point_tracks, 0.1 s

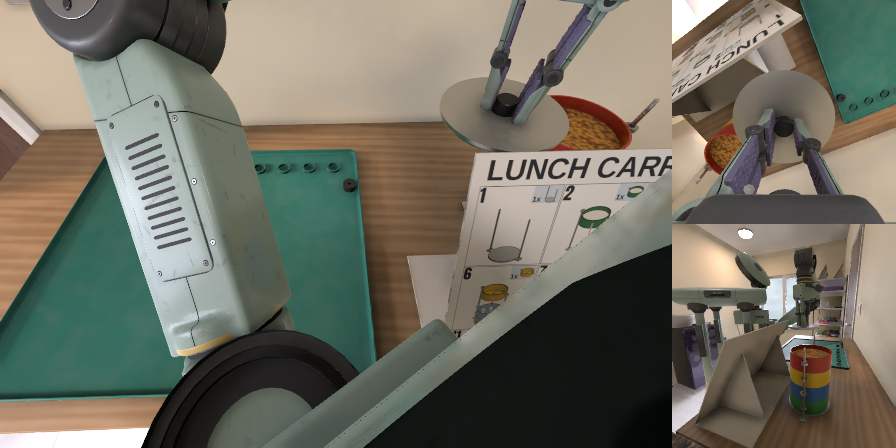R 184 -137 306, 2 56 83, -90 -36 26, 22. Base. Head -33 55. Camera 437, 0 -57 -82
0: (589.3, -63.4, 0.206)
1: (530.6, 98.2, 0.300)
2: (488.4, 88.7, 0.311)
base: (0.000, 0.000, 0.000)
head: (-0.576, 0.958)

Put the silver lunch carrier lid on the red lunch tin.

0: (668.2, -72.3, 0.205)
1: (582.1, 90.1, 0.301)
2: (544.4, 83.2, 0.310)
